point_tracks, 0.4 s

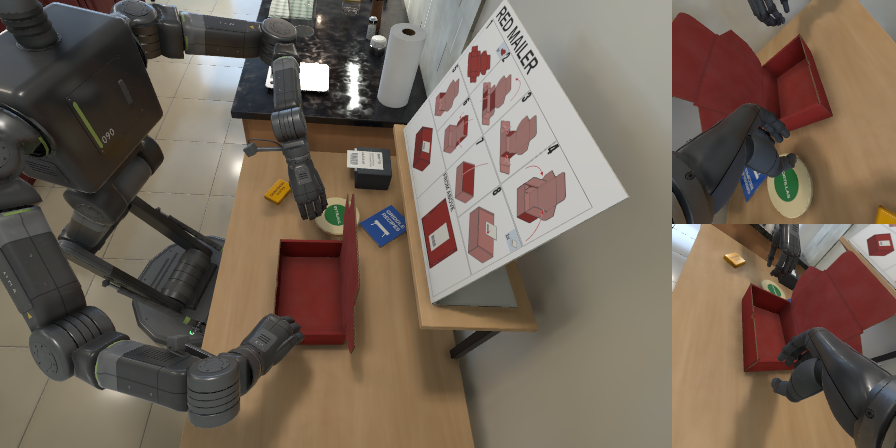R -126 239 685, 1 49 87, 50 -75 42, 28, tips 15 25 124, 21 68 125, 4 69 125, -13 69 121, -27 71 109. L -83 -41 897, 2 49 87, -31 -82 47, 27, tips 15 -26 124, 20 -68 125, 4 -67 125, -13 -68 122, -27 -70 109. Base. Camera 1647, 7 -56 -82
0: (260.6, 328.4, 0.581)
1: (265.4, 352.8, 0.675)
2: (279.3, 331.1, 0.695)
3: (0.015, 0.025, 0.124)
4: (0.021, 0.068, 0.125)
5: (0.004, 0.069, 0.125)
6: (-0.013, 0.069, 0.121)
7: (-0.027, 0.071, 0.109)
10: (298.0, 180.1, 0.793)
11: (301.1, 200.5, 0.908)
12: (305.8, 214.7, 0.886)
13: (0.015, -0.026, 0.124)
14: (0.020, -0.068, 0.125)
15: (0.004, -0.067, 0.125)
16: (-0.013, -0.068, 0.122)
17: (-0.027, -0.070, 0.109)
base: (0.000, 0.000, 0.000)

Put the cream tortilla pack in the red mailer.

0: (249.1, 339.9, 0.560)
1: (248.6, 358.1, 0.658)
2: (268.9, 340.9, 0.675)
4: (0.021, 0.069, 0.125)
7: (-0.028, 0.071, 0.109)
10: (303.7, 170.8, 0.810)
11: (300.2, 189.9, 0.925)
12: (308.2, 203.3, 0.909)
13: (0.015, -0.026, 0.125)
14: (0.020, -0.069, 0.125)
16: (-0.013, -0.069, 0.122)
17: (-0.027, -0.069, 0.109)
